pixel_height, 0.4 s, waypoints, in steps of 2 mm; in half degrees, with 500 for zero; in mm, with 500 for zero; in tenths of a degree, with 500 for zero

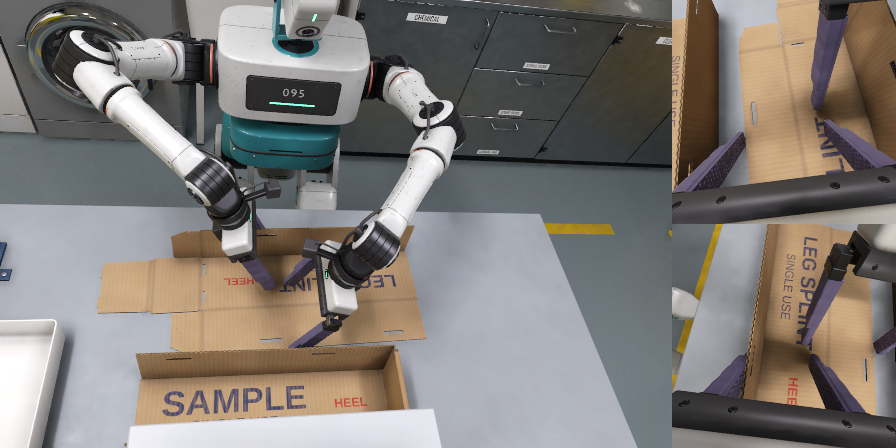R 9 887 554, 41 91 1, 11 -4 -99, 83. L 67 898 457, -42 91 -4, -13 -2 99, 128. Base. Camera 1775, 13 79 60, 99 -16 0

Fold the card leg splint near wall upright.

R266272431502500500499 L290313430500502499500 B500500500
